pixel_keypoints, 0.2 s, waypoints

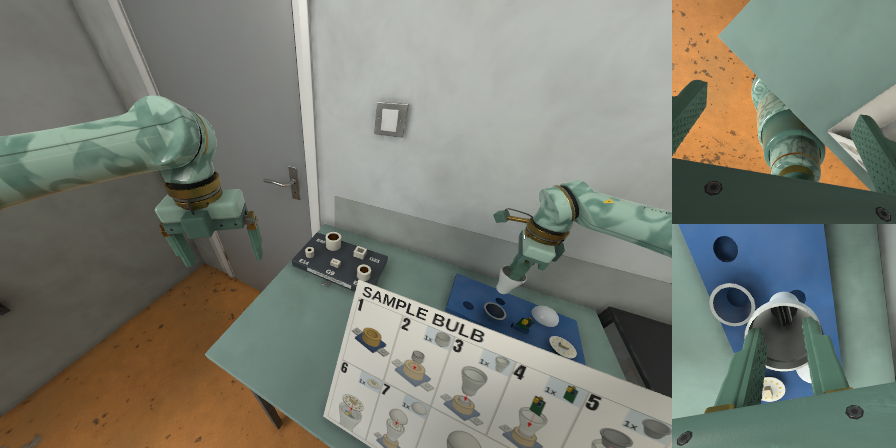R 455 123 570, 0 79 61, 55 -50 66, 29. L -203 57 407, 0 80 60, 99 -9 11, 110. Base. Camera 589, 0 -80 -60

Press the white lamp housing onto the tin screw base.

R683515489659581485659559495 L364460501 B500500500
